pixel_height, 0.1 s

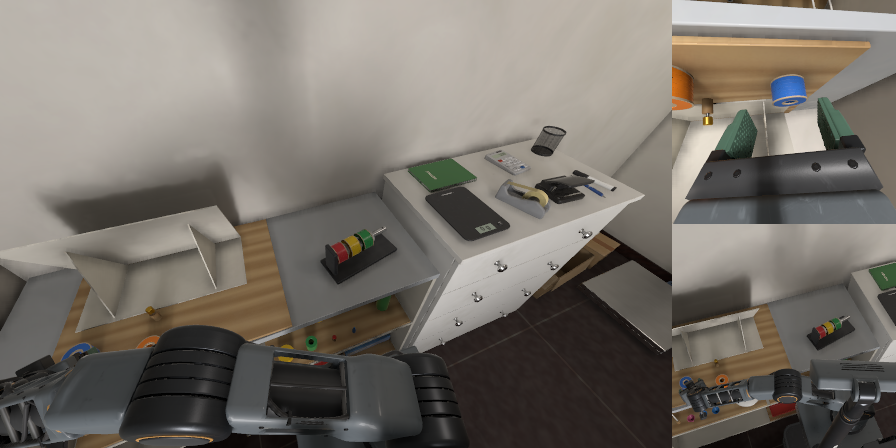R -542 580 157, -41 75 52, -79 -1 -62, 76. Base. Camera 658, 0 71 71, 100 0 0

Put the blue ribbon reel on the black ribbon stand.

R066371077500499500500 B500500500
